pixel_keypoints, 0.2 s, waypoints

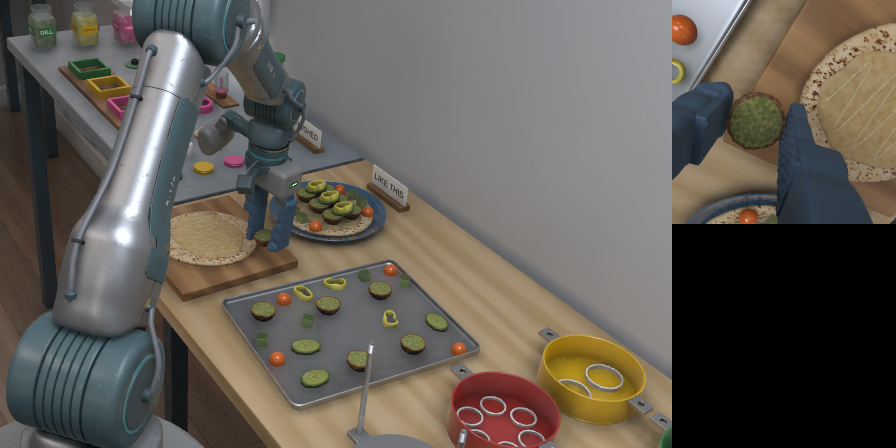R -130 13 1479, -15 82 56, -76 -46 47, 36. Base. Camera 868, 9 -85 -52

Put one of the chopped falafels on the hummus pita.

R407401524411501524389481522 B500500500
